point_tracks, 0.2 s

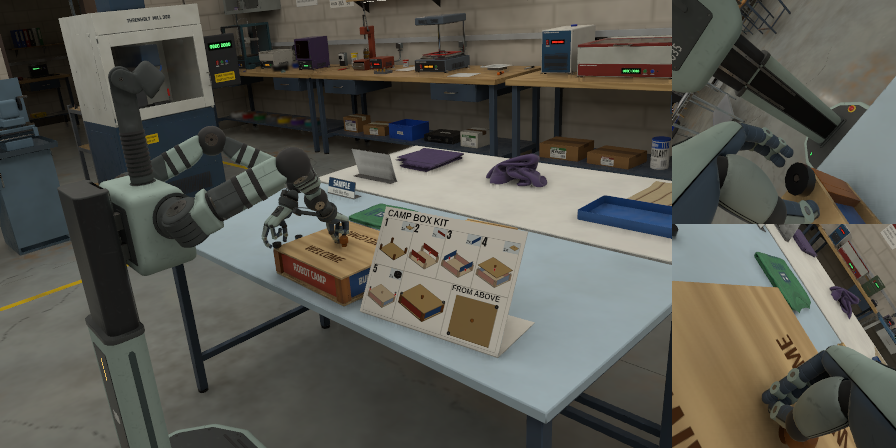R 6 52 1929, 11 92 37, 59 -36 72, 0, tips 10 36 101, 20 39 105, 3 42 104, -9 35 50. L -190 56 1944, 9 93 34, 78 -28 56, 46, tips 12 -10 104, 20 -69 105, 5 -69 105, -8 -34 55. Base. Camera 1613, -10 -93 -34
0: (333.0, 204.1, 1.885)
1: (335.2, 240.6, 1.922)
2: (338.9, 238.2, 1.936)
3: (0.010, 0.036, 0.101)
4: (0.020, 0.039, 0.105)
5: (0.003, 0.042, 0.104)
6: (-0.009, 0.035, 0.050)
10: (270.8, 205.2, 1.903)
11: (284.2, 237.5, 1.963)
12: (266.9, 243.7, 1.926)
13: (0.012, -0.010, 0.104)
14: (0.020, -0.069, 0.105)
15: (0.005, -0.069, 0.105)
16: (-0.008, -0.034, 0.055)
base: (0.000, 0.000, 0.000)

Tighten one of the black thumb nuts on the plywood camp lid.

0: (333.2, 205.5, 1.886)
1: (335.2, 242.0, 1.922)
2: (339.0, 239.6, 1.937)
3: (0.009, 0.036, 0.101)
5: (0.002, 0.045, 0.107)
10: (270.5, 203.8, 1.904)
11: (282.3, 235.8, 1.969)
12: (268.0, 242.8, 1.922)
15: (0.005, -0.068, 0.105)
